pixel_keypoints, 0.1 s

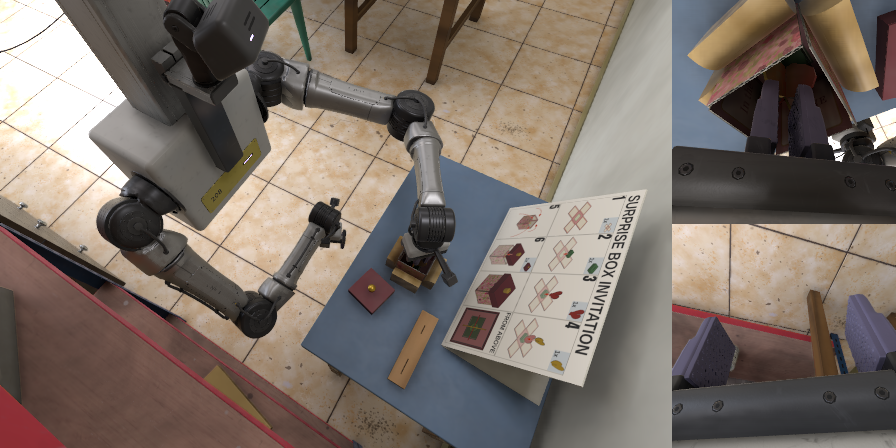R -31 56 1190, 1 43 90, 100 8 -5, 94. L 208 79 904, 3 45 89, -97 22 -7, 13. Base. Camera 1687, -4 -45 -89

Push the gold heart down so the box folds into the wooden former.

R489501500 L591516500575548500588543500
